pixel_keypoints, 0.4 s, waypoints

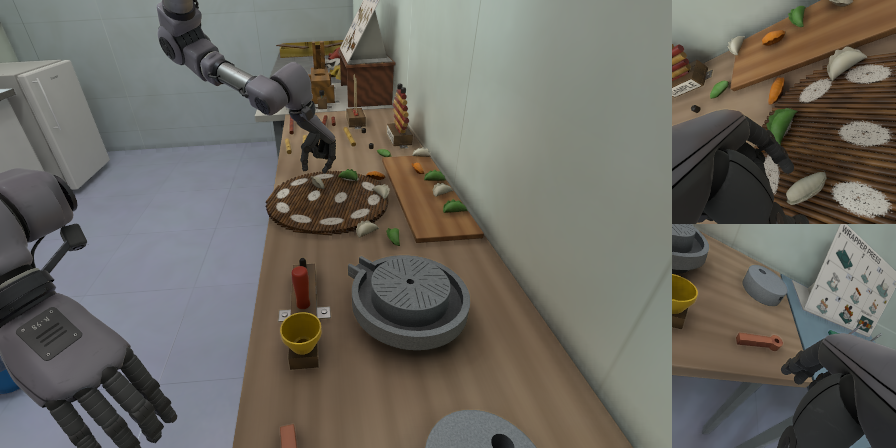R -234 191 412, 4 84 55, 88 23 -42, 96, tips 15 -12 123, 26 105 124, 5 106 125, -16 106 122, -40 102 103. L -56 -152 996, -23 88 42, -82 6 -58, 25, tips 15 -19 124, 23 -74 126, 5 -44 74, -11 -40 66, -27 -38 60. Base. Camera 483, -4 -84 -54

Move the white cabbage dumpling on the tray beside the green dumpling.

R242645500255727500322793499 L484344526470412495484414507t500500500i500500500m500500501r500500501l500499500
